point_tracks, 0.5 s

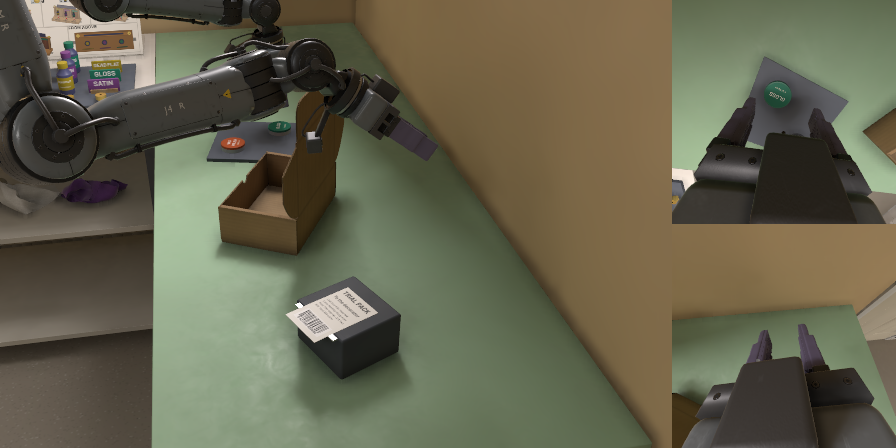R 124 -118 1093, 80 47 37, 20 38 -90, 40. L -133 -298 1721, 13 82 55, 23 52 -83, 78. Camera 1637, 1 -84 -54
0: (355.1, 99.3, 1.048)
1: (413.7, 137.4, 1.120)
2: (425.8, 148.8, 1.066)
10: (268.5, 44.7, 1.655)
11: (281.2, 102.4, 1.680)
12: (274.2, 86.7, 1.761)

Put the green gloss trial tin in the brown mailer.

0: (355.1, 99.4, 1.048)
1: (413.7, 137.5, 1.119)
2: (425.9, 148.9, 1.065)
10: (268.1, 52.9, 1.672)
11: (281.3, 109.8, 1.700)
12: (273.6, 93.5, 1.780)
